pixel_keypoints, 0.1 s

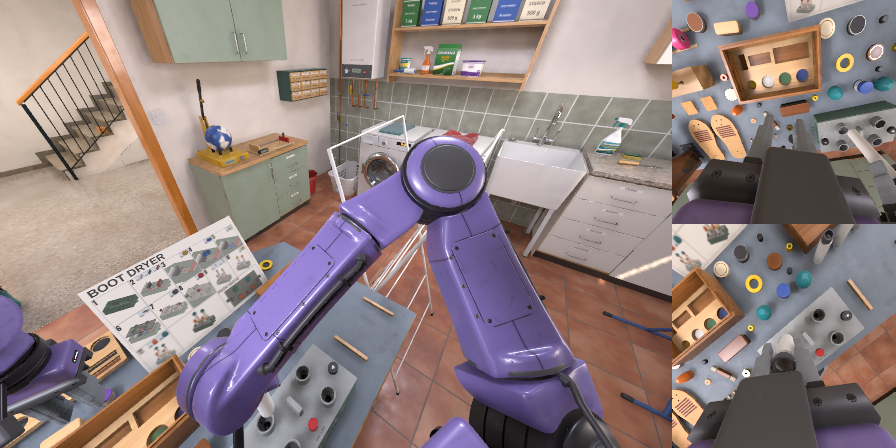R -150 294 431, -13 57 81, 92 -24 32, 30. L -405 285 370, 0 80 60, 86 -30 41, 30. Base. Camera 743, 0 -80 -59

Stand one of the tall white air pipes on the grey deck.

R402756485403761491426745484 L186717502
